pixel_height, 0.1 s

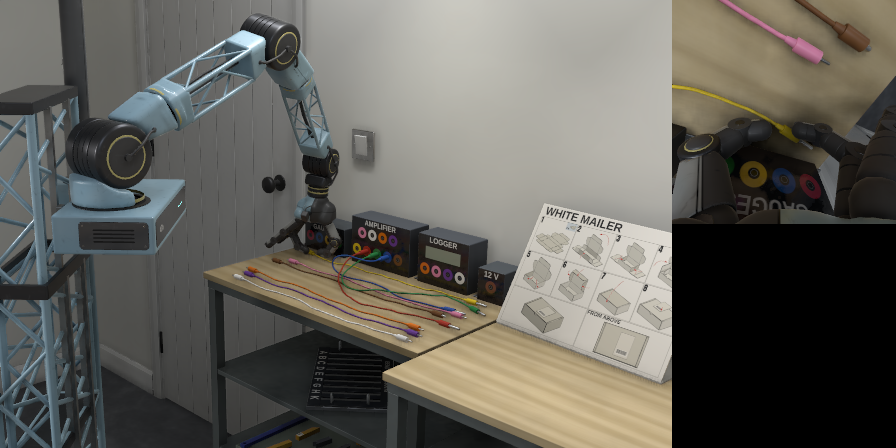R -62 751 2432, -9 100 3, -92 -9 38, 24, tips 0 -27 158, 30 125 157, 0 20 160, -30 122 159. Base. Camera 757, 0 26 97, 100 -1 0

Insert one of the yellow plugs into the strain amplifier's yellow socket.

R310254005501496502492t500503500i500499500m500495500r500503498
